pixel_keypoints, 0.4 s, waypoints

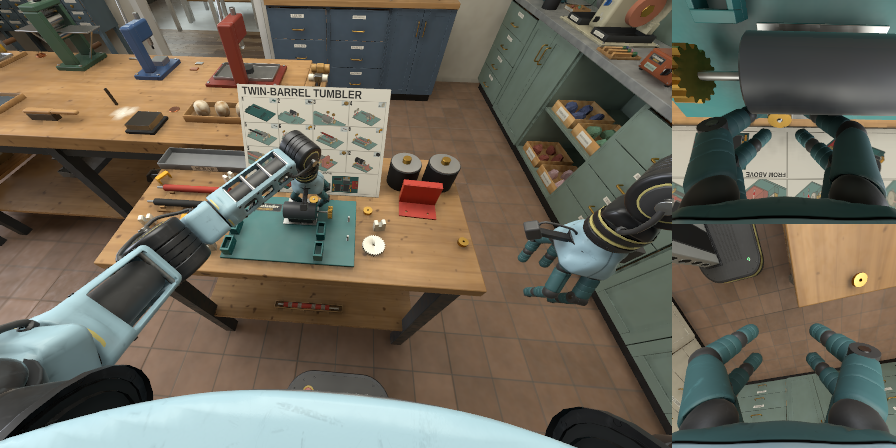R 362 93 434, 0 58 81, 28 -78 56, 52, tips 19 -34 131, 19 34 131, -19 34 131, -19 -34 131. L -71 -78 724, 2 34 94, -100 -5 4, 30, tips 19 22 131, 19 -24 131, -19 -22 131, -19 21 131. Base. Camera 582, 0 -58 -81

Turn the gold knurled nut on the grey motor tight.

R759522507704605502697547508t500500500i500500500m500500500r500500500 L471414534469447528482448529t500500500i500502500m500501500r500500500 B500500500
